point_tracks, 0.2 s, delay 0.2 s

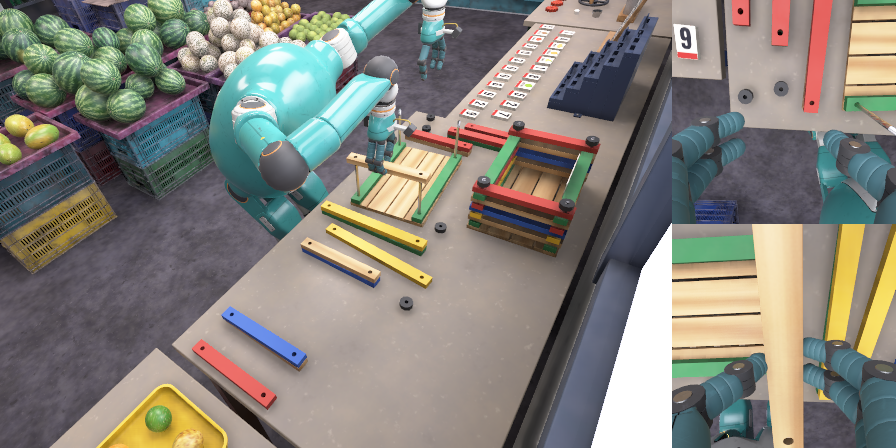R 119 -151 1038, 10 71 70, -51 64 -58, 22, tips 0 -20 145, 12 20 146, -12 20 146. L 285 -467 1253, 10 71 69, -58 61 -54, 61, tips 0 40 145, 12 -39 147, -12 -39 147. Base. Camera 1585, -10 -71 -69
0: (381.3, 120.7, 0.954)
1: (386.1, 158.2, 1.050)
2: (378.6, 167.6, 1.026)
3: (0.000, -0.020, 0.145)
4: (0.012, 0.020, 0.146)
5: (-0.012, 0.020, 0.146)
10: (431.7, 27.2, 1.170)
11: (422.9, 74.1, 1.231)
12: (435.2, 63.2, 1.275)
13: (0.000, 0.040, 0.145)
14: (0.012, -0.039, 0.147)
15: (-0.012, -0.039, 0.147)
base: (0.000, 0.000, 0.000)

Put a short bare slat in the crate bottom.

0: (381.2, 126.7, 0.965)
1: (384.7, 164.9, 1.057)
2: (379.9, 171.1, 1.041)
3: (0.000, -0.001, 0.137)
4: (0.012, 0.004, 0.140)
5: (-0.012, 0.004, 0.140)
10: (431.6, 27.1, 1.170)
11: (422.9, 74.0, 1.231)
12: (435.2, 63.0, 1.275)
